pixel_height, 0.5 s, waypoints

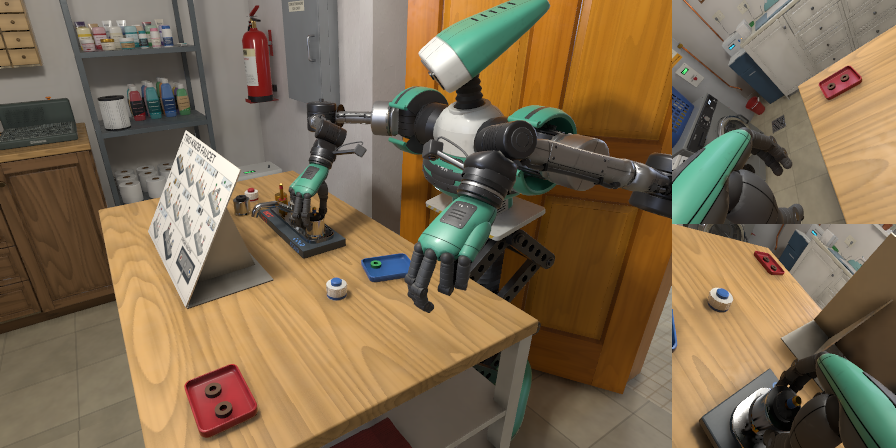R -70 450 970, 1 100 -1, -60 -1 -80, 42, tips 15 18 124, 24 76 125, 7 75 125, -10 43 56, -22 42 51. L 129 347 501, -1 100 0, 75 0 67, 40, tips 14 -19 124, 24 -74 125, 7 -74 125, -10 -40 66, -21 -39 59. Base. Camera 519, -1 43 90, 100 3 0

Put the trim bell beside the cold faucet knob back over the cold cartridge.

R312220070500500500485t499510498i499495499m500496499r500500499l500500500 L435291171500500500500t500500500i500500500m500500500r500500499l500500500 B500500500
